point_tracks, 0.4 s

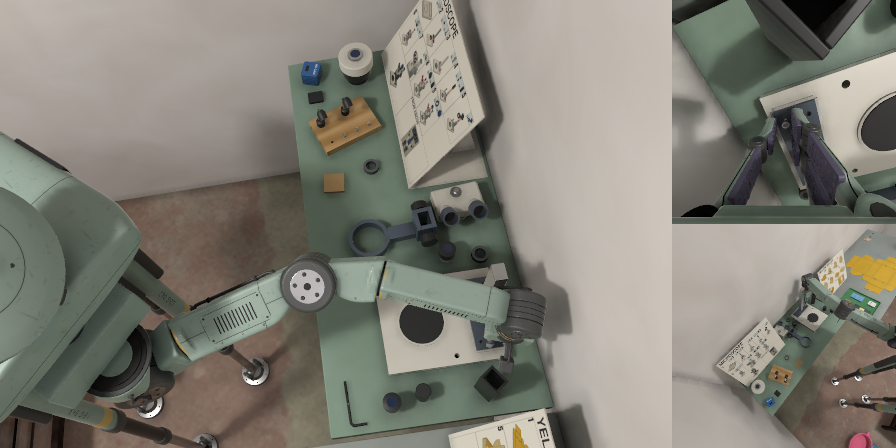R 335 232 1232, 9 33 94, -98 -16 15, 18. Base. Camera 1295, -10 -42 -90
0: (508.8, 326.0, 1.120)
1: (507.4, 337.6, 1.229)
2: (488.6, 334.1, 1.235)
base: (0.000, 0.000, 0.000)

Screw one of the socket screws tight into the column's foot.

0: (507.9, 325.3, 1.120)
1: (504.6, 329.9, 1.235)
2: (490.1, 340.7, 1.231)
